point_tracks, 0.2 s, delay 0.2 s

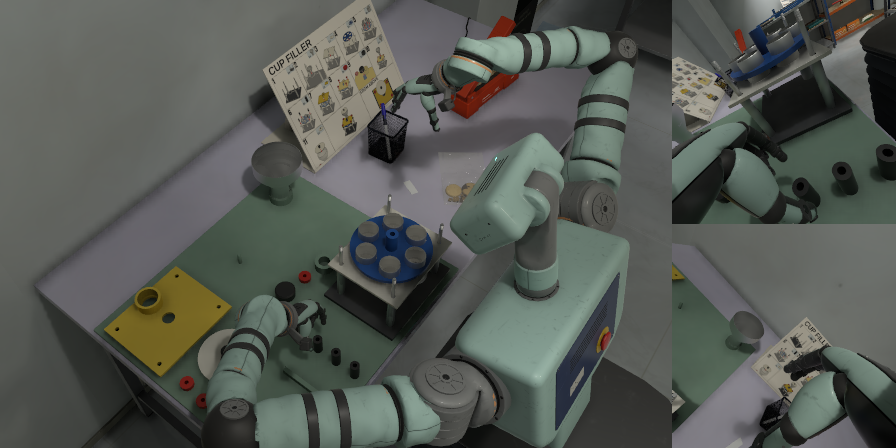R 161 -217 1327, 1 63 78, -78 -48 40, 81, tips 13 -10 103, 18 89 104, 3 90 105. L -40 221 1327, 25 69 68, -39 72 -58, 34, tips 13 -7 105, 13 -71 106, 6 -36 63. Base. Camera 1993, -1 -63 -78
0: (419.6, 67.8, 1.234)
1: (435.4, 126.3, 1.307)
2: (394.0, 106.0, 1.347)
3: (0.013, -0.010, 0.103)
4: (0.018, 0.089, 0.104)
5: (0.003, 0.090, 0.105)
10: (298.1, 296.1, 1.245)
11: (310.0, 343.1, 1.311)
12: (320.8, 321.5, 1.342)
13: (0.013, -0.007, 0.105)
14: (0.013, -0.071, 0.106)
15: (0.006, -0.036, 0.063)
base: (0.000, 0.000, 0.000)

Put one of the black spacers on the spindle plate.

0: (419.7, 68.3, 1.235)
1: (435.6, 126.9, 1.308)
2: (394.2, 106.6, 1.348)
10: (298.8, 297.6, 1.252)
11: (311.1, 342.7, 1.320)
12: (320.4, 324.4, 1.347)
13: (0.013, -0.011, 0.105)
14: (0.013, -0.067, 0.106)
15: (0.006, -0.036, 0.062)
